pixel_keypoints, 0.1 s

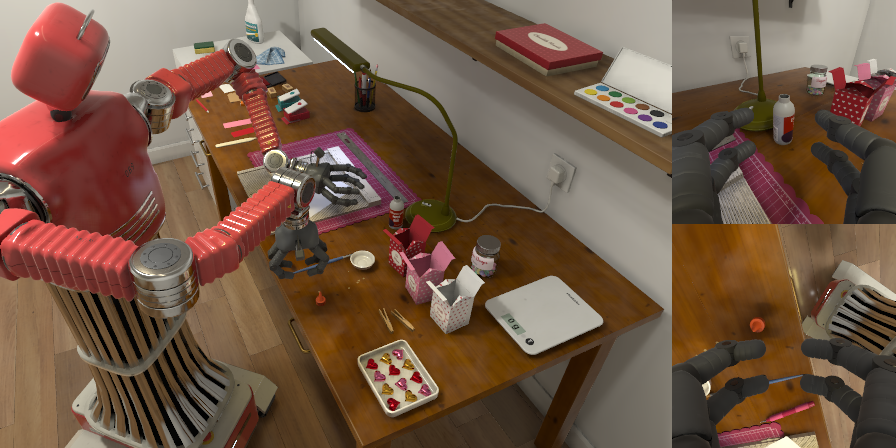R -83 110 1207, 2 77 63, -98 13 -12, 29, tips 18 -22 130, 18 22 131, -18 22 130, -18 -22 131. L 59 -98 1449, 95 30 -12, -28 62 -73, 57, tips 18 37 146, 18 -36 146, -18 -36 146, -18 37 146. Camera 1712, -2 -77 -64

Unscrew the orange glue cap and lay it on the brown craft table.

done
